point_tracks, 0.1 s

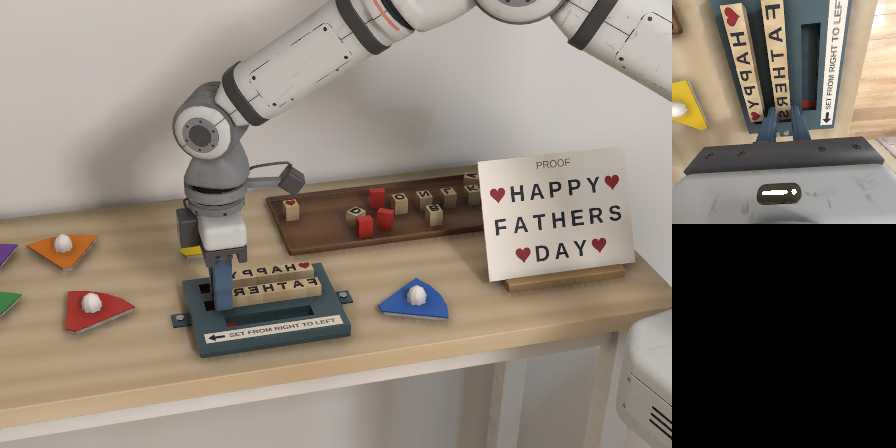R -135 82 1279, -1 86 50, 26 49 -83, 19. Base. Camera 743, 1 -87 -50
0: (215.8, 203.6, 1.218)
1: (217.6, 283.4, 1.295)
2: (223.2, 301.1, 1.263)
base: (0.000, 0.000, 0.000)

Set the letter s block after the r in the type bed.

0: (216.2, 204.2, 1.220)
1: (216.9, 280.4, 1.303)
2: (224.8, 305.2, 1.258)
